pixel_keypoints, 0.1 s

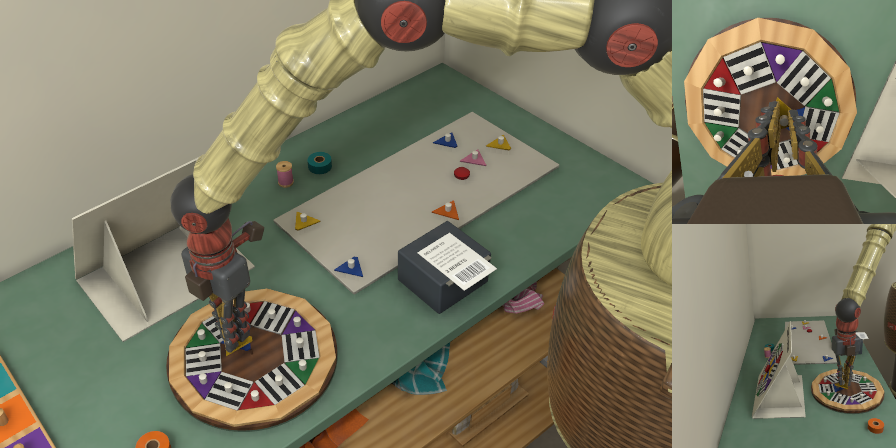R -168 173 1294, 6 73 69, -78 -40 49, 11. Camera 1066, -5 -73 -68

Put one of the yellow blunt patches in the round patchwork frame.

R379595495396676496384665494
